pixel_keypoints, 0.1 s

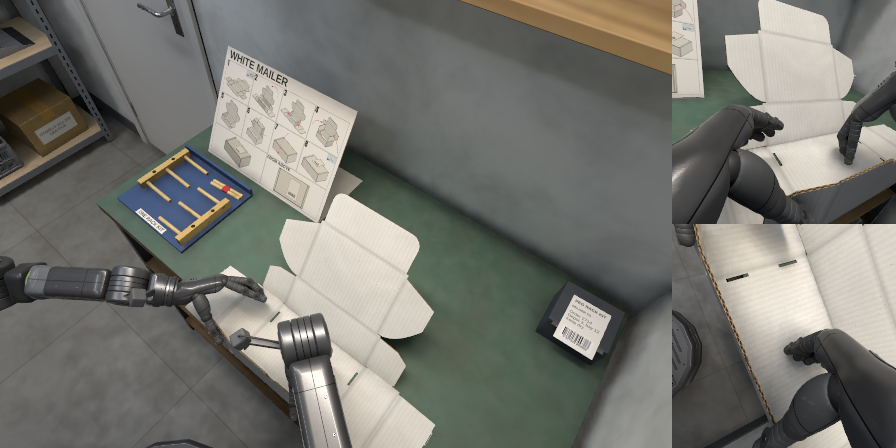R -70 308 786, -8 92 39, 6 -38 92, 96, tips 14 -12 123, 21 105 125, 4 105 125, -12 107 122, -28 104 102. L -196 191 851, 65 73 20, -70 68 -21, 96, tips 15 13 123, 21 -106 124, 4 -106 126, -12 -107 122, -28 -102 103. Base. Camera 862, 0 -59 -81

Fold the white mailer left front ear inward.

R466668514457783507466716508t500503501i500502499m500514498r500501500 L377562517395655514438597513t500499501i500501500m500500500r500500500l500498499 B500500500
